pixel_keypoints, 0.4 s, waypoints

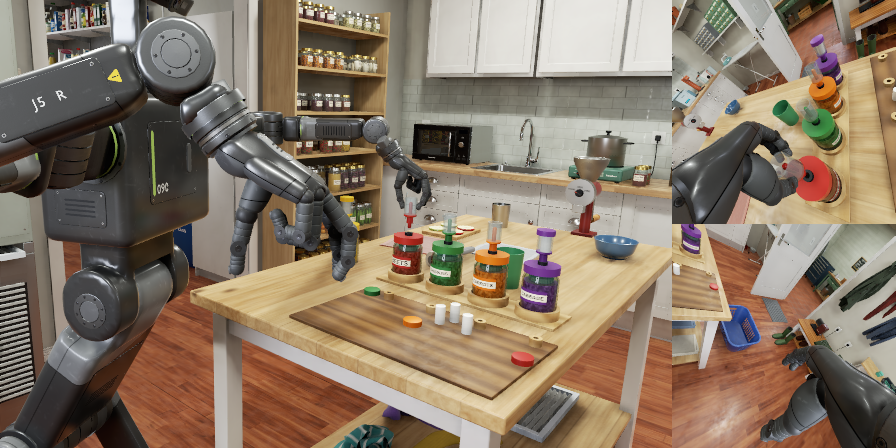R -49 41 568, -3 98 22, 100 3 1, 91, tips 15 -6 124, 24 100 125, 6 100 125, -10 41 66, -21 39 60. L 204 -54 1493, -3 98 21, -100 -5 6, 27, tips 15 -24 124, 24 -66 125, 6 -66 125, -10 -43 56, -22 -42 51. Base. Camera 480, 3 -98 -21

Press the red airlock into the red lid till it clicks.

R453384500396556500507560500t500500500i500500500m500501500r500500500l500500500 L575408501567474501579475501t502476493i498510497m500512495r500500500l500500500 B500500500
